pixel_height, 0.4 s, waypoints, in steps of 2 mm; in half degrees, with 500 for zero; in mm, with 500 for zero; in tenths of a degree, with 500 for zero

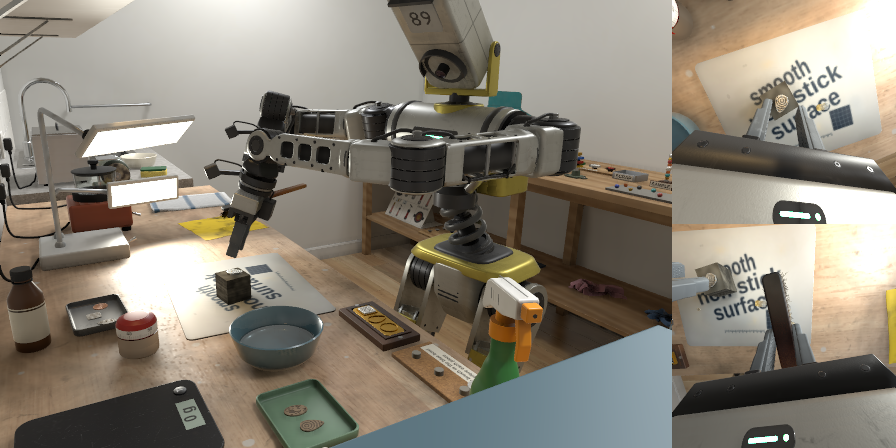R -181 285 1151, -24 96 -17, -59 -1 80, 24. L -193 336 973, -34 94 4, 10 0 100, 34. Base. Camera 1324, 0 29 96, 100 0 0

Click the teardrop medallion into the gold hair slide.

R253198519500500500476 L230262478500488500500 B500500500
